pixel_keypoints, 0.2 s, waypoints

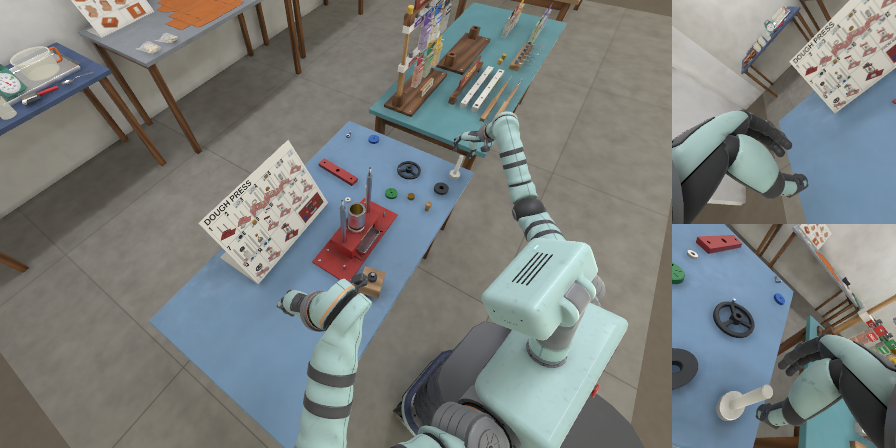R 489 -276 1214, 5 55 83, -64 -62 45, 48, tips 13 10 104, 17 69 105, 3 71 105. L -66 183 646, 4 55 83, 91 33 -26, 33, tips 12 -17 104, 17 -62 105, 4 -62 105. Base. Camera 1019, -5 -55 -83

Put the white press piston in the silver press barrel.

R634358506630399509619389502t500510500i500491500m500492500 L458599500479640499455623501t500500500i500500500m500499500 B500500500
